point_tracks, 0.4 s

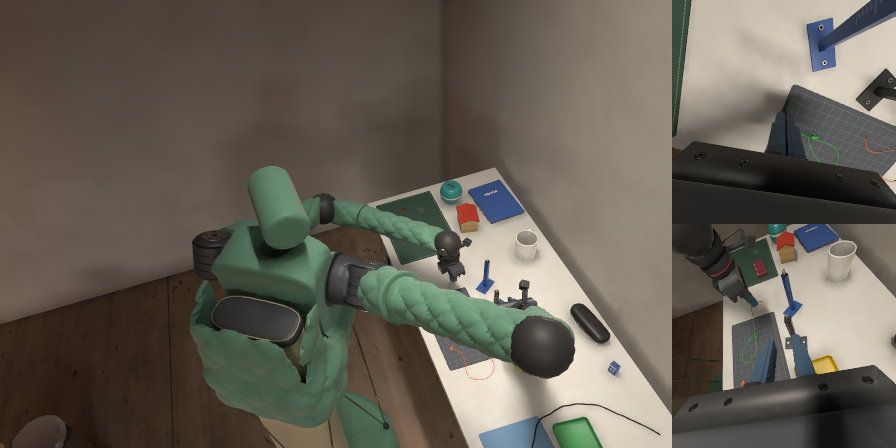R 536 246 1712, -5 -11 99, 98 -18 3, 22. L 425 195 1959, 25 63 74, 39 64 -67, 0. Camera 1695, -15 -67 -73
0: (519.1, 310.9, 1.593)
1: (497.9, 301.9, 1.711)
2: (511.0, 299.4, 1.713)
10: (449.2, 257.7, 1.871)
11: (453.8, 278.9, 1.952)
12: (450.8, 274.9, 1.966)

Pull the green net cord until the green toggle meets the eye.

0: (515.4, 308.7, 1.628)
1: (495.0, 300.0, 1.746)
2: (507.7, 297.6, 1.748)
10: (451.4, 257.1, 1.855)
11: (458.8, 277.9, 1.935)
12: (457.1, 273.2, 1.949)
